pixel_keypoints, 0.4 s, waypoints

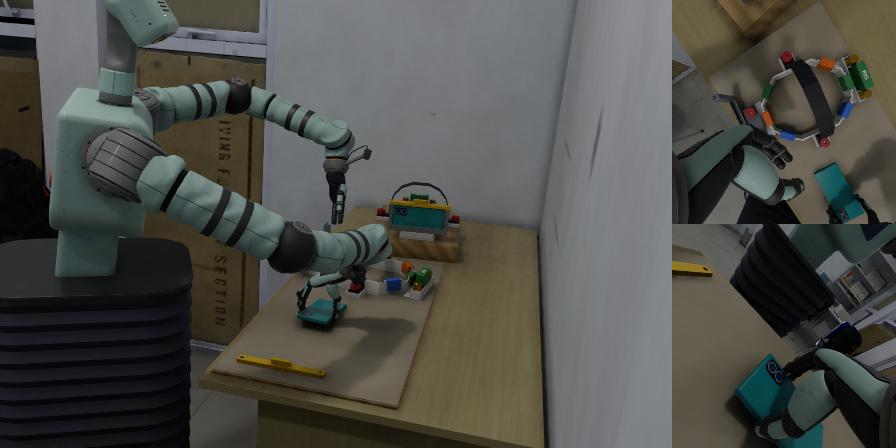R -37 195 1523, -9 94 32, -95 -18 26, 64, tips 13 3 104, 17 80 107, 3 79 105. L 7 -22 1707, -3 74 -67, 6 -67 -74, 24, tips 13 -22 104, 17 -58 105, 3 -58 105. Base. Camera 685, 6 -95 -30

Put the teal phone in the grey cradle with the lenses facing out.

R492512498494592506473569517t500529497i500486501m500486499 L502458484501499481500520485t500501500i500500500m500501500
